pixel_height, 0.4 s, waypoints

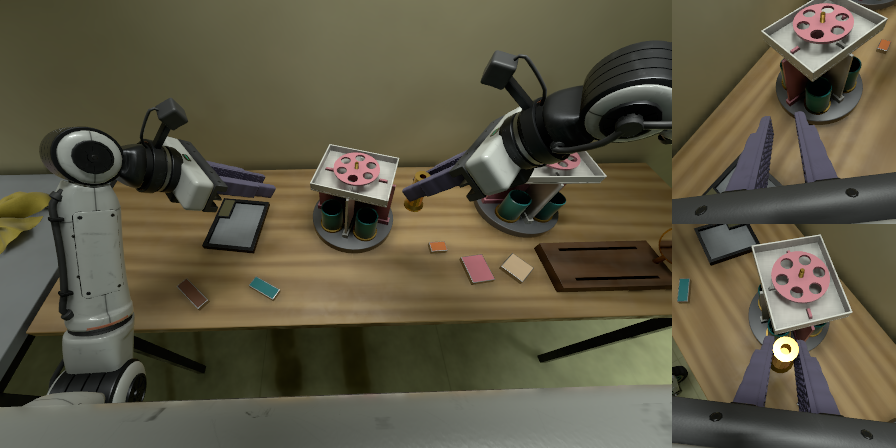R 136 338 318, -44 82 36, 64 0 77, 24. L -141 383 365, 55 68 48, 64 1 -76, 26. Base. Camera 564, 0 81 58, 100 0 0

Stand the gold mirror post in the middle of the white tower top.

R376144257500529501477 L261184181500500500500 B500500500
